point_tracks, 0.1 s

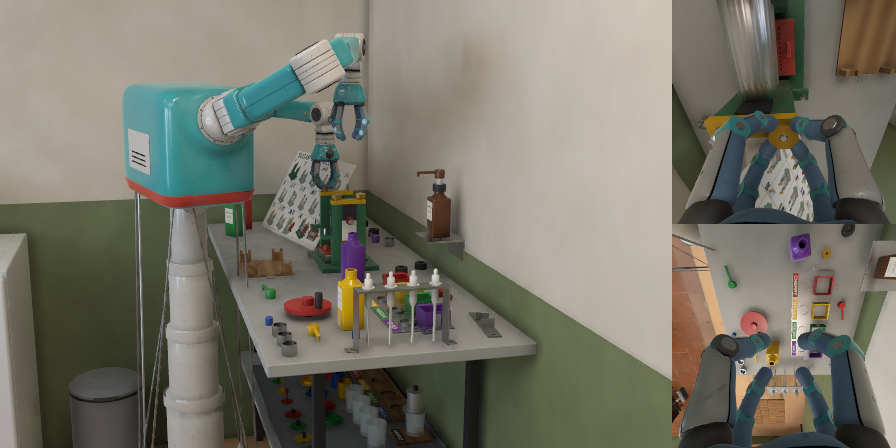R 32 -222 2157, 0 98 20, 84 11 -53, 41, tips 0 -27 124, 27 0 123, 0 27 123, -27 0 123. L -33 -117 2608, 0 98 21, -57 17 -80, 22, tips 0 17 122, 17 0 123, 0 -19 122, -18 0 122. Base. Camera 646, 0 -98 -21
0: (348.3, 85.0, 2.133)
1: (337.7, 133.0, 2.173)
2: (358.3, 134.4, 2.141)
3: (0.000, -0.027, 0.124)
4: (0.027, 0.000, 0.123)
5: (0.000, 0.027, 0.123)
6: (-0.027, 0.000, 0.123)
10: (324.0, 144.4, 2.583)
11: (319.9, 185.1, 2.591)
12: (328.2, 183.2, 2.625)
13: (0.000, 0.017, 0.122)
14: (0.017, 0.000, 0.123)
15: (0.000, -0.019, 0.122)
16: (-0.018, 0.000, 0.122)
base: (0.000, 0.000, 0.000)

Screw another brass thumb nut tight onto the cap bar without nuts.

0: (348.1, 84.9, 2.133)
1: (337.5, 132.9, 2.173)
2: (358.2, 134.3, 2.141)
3: (0.000, -0.028, 0.124)
4: (0.026, 0.000, 0.124)
10: (323.9, 144.1, 2.584)
11: (319.7, 184.1, 2.605)
12: (328.0, 183.5, 2.616)
13: (0.000, 0.002, 0.114)
14: (-0.006, 0.000, 0.110)
15: (0.000, 0.004, 0.110)
16: (0.003, 0.000, 0.110)
